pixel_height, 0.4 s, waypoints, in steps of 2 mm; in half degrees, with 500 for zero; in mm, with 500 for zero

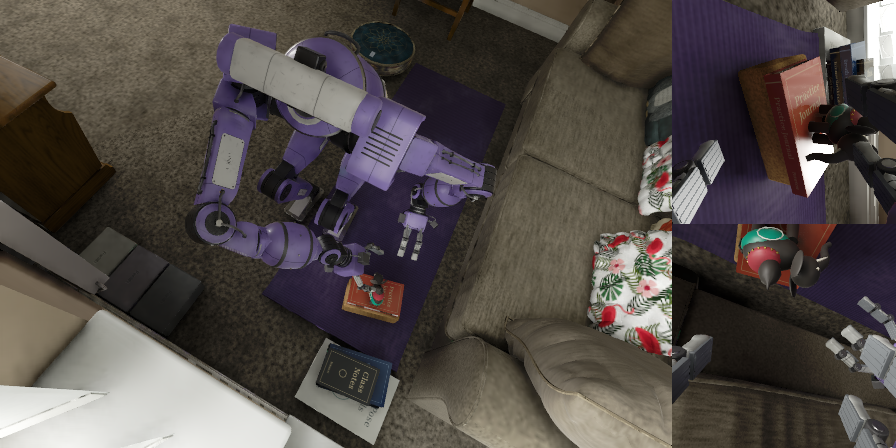R 265 1107 398, 70 71 1, 7 -9 99, 112. L 439 1267 539, -19 56 -81, -12 -83 -54, 104. Camera 1446, 11 88 45, 99 -13 0

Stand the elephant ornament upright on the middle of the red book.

R351268189500500500500 L404252090
